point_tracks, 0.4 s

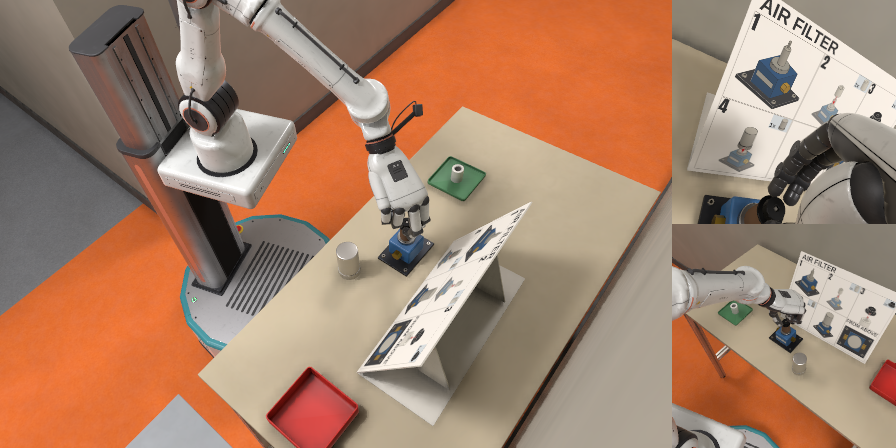R 163 -9 1202, 8 59 80, 43 70 -56, 26, tips 21 42 177, 33 88 177, 9 90 178, -14 59 84, -31 58 76. Base. Camera 1103, -9 -60 -80
0: (406.9, 185.3, 1.106)
1: (400.2, 212.1, 1.215)
2: (410.2, 225.9, 1.189)
3: (0.021, 0.042, 0.177)
4: (0.033, 0.088, 0.177)
5: (0.009, 0.090, 0.178)
6: (-0.014, 0.059, 0.084)
7: (-0.031, 0.058, 0.076)
base: (0.000, 0.000, 0.000)

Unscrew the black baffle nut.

0: (407.8, 185.5, 1.107)
1: (408.7, 211.1, 1.216)
2: (403.7, 227.4, 1.189)
4: (0.033, 0.091, 0.178)
5: (0.009, 0.092, 0.178)
6: (-0.014, 0.058, 0.088)
7: (-0.029, 0.055, 0.082)
